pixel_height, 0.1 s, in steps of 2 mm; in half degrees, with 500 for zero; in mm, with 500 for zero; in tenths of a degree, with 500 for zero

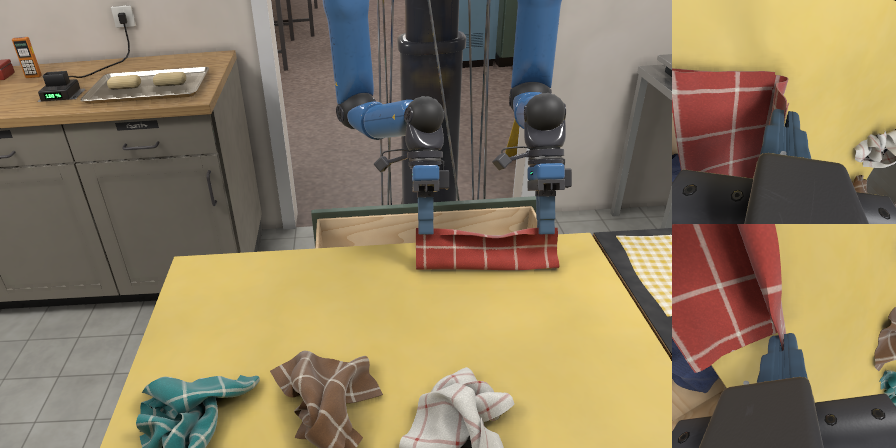R 131 668 1005, -4 86 -51, -7 -51 -86, 2. L 361 670 984, -4 86 -50, -6 -50 -86, 2. Base. Camera 1547, -4 54 84, 100 7 0

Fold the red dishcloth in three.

R425229432487500501499 L542228431487500501499 B500500500
